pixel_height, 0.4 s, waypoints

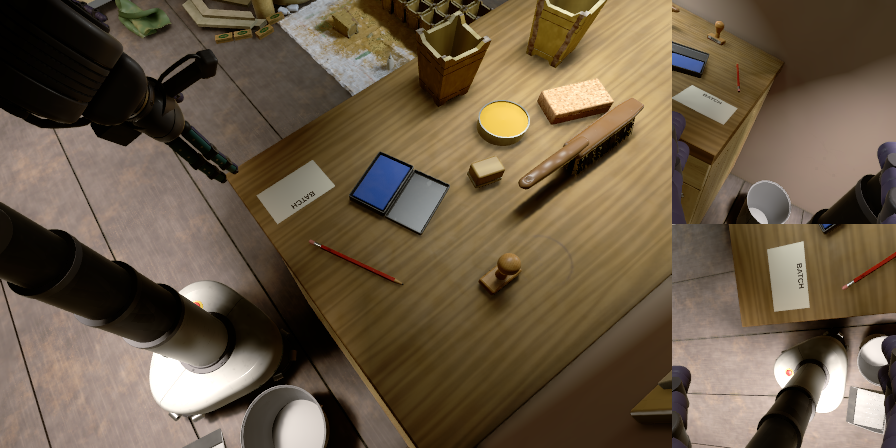R -170 308 266, 10 91 39, 53 28 -80, 83, tips 0 -50 96, 8 49 97, -8 49 97. L -445 373 545, 68 19 -70, -63 -33 -70, 83, tips 0 50 96, 8 -49 97, -8 -49 97. Camera 628, -9 89 45, 99 10 0

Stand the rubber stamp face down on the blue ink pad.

R213156279 L087050214
